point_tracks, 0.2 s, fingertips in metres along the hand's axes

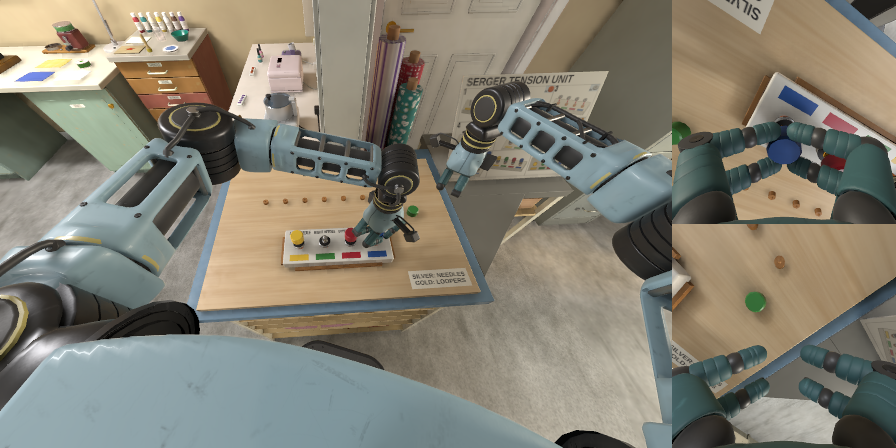R 296 -96 592, 0 55 84, 56 -70 45, 28, tips 19 -22 109, 19 22 109, -19 22 109, -19 -22 109. L 103 30 564, 0 54 84, -84 45 -30, 4, tips 19 10 107, 19 -10 107, -19 -10 107, -19 11 108. Base. Head 15 57. Camera 560, 0 -55 -84
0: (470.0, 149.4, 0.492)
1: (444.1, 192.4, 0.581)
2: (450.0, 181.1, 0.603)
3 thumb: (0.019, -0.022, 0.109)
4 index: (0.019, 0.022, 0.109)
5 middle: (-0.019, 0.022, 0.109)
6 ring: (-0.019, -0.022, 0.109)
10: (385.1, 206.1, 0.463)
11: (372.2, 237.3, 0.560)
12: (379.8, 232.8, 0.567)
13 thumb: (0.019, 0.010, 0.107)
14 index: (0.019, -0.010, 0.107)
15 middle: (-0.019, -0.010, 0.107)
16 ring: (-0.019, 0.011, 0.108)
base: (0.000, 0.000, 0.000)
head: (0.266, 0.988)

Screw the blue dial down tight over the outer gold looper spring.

0: (462.6, 154.2, 0.501)
1: (441.2, 196.4, 0.589)
2: (441.3, 184.2, 0.613)
3 thumb: (0.019, -0.021, 0.109)
4 index: (0.019, 0.021, 0.109)
5 middle: (-0.019, 0.021, 0.109)
6 ring: (-0.019, -0.021, 0.109)
10: (385.2, 205.7, 0.462)
11: (371.9, 237.2, 0.558)
12: (380.2, 232.4, 0.566)
13 thumb: (0.019, 0.015, 0.107)
14 index: (0.019, -0.013, 0.106)
15 middle: (-0.019, -0.014, 0.106)
16 ring: (-0.019, 0.013, 0.106)
